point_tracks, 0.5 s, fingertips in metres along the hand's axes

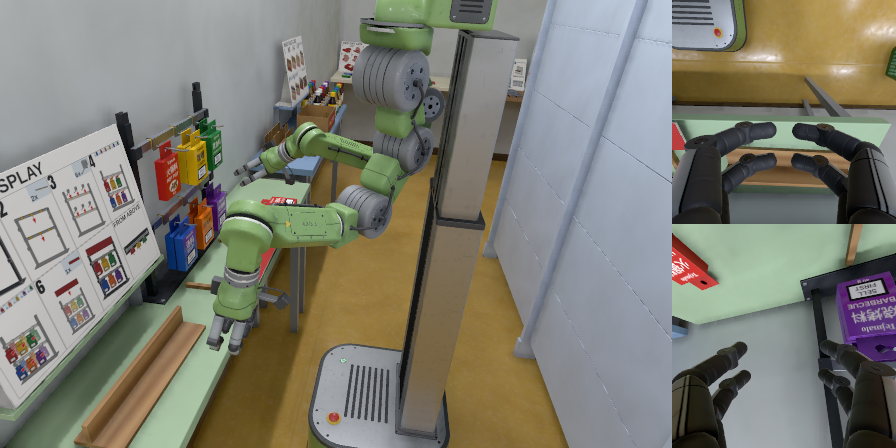R -267 -158 1357, -77 31 55, -43 38 -82, 81, tips 19 -48 147, 18 49 146, -18 49 147, -18 -49 147. L -196 220 818, -22 85 47, -14 45 -88, 15, tips 18 15 130, 18 -15 131, -18 -15 131, -18 16 131. Base. Camera 698, 6 -88 -47
0: (276.3, 157.1, 1.291)
1: (258.8, 167.9, 1.399)
2: (239.7, 177.1, 1.316)
3 thumb: (0.019, -0.048, 0.147)
4 index: (0.018, 0.049, 0.146)
5 middle: (-0.018, 0.049, 0.147)
6 ring: (-0.018, -0.049, 0.147)
10: (238.2, 290.2, 0.761)
11: (227.3, 346.3, 0.802)
12: (233.7, 333.5, 0.833)
13 thumb: (0.018, 0.015, 0.130)
14 index: (0.018, -0.015, 0.131)
15 middle: (-0.018, -0.015, 0.131)
16 ring: (-0.018, 0.016, 0.131)
base: (0.000, 0.000, 0.000)

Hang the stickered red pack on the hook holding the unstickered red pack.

0: (273.4, 154.9, 1.356)
1: (265.3, 174.7, 1.468)
2: (248.5, 185.5, 1.390)
4 index: (0.018, 0.047, 0.146)
5 middle: (-0.018, 0.048, 0.147)
6 ring: (-0.018, -0.048, 0.147)
10: (238.1, 290.2, 0.761)
11: (227.3, 346.2, 0.803)
12: (233.6, 333.7, 0.833)
